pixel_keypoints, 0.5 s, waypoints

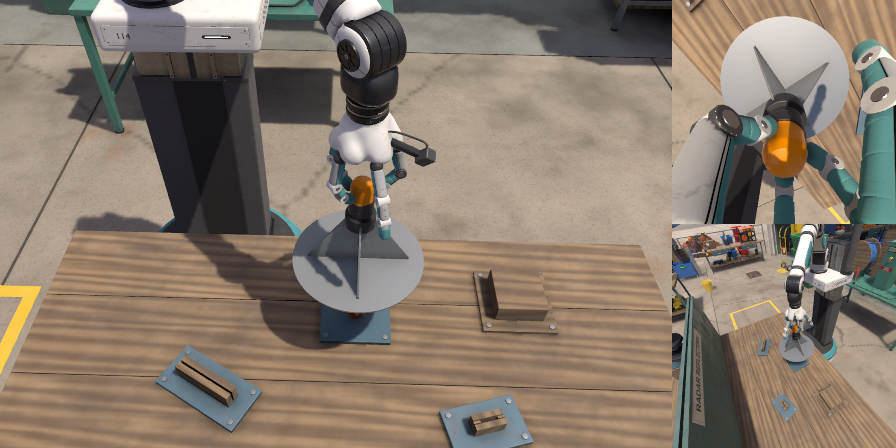R 42 -54 888, -1 67 74, -100 0 -1, 32, tips 0 -23 146, 89 -29 145, 15 20 146, -14 20 146, -90 -29 145. Base. Camera 976, 1 -67 -74

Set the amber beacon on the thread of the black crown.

R529357502535455493516440510t500518490i500500500m488486491r511485491l500500500 B500500500
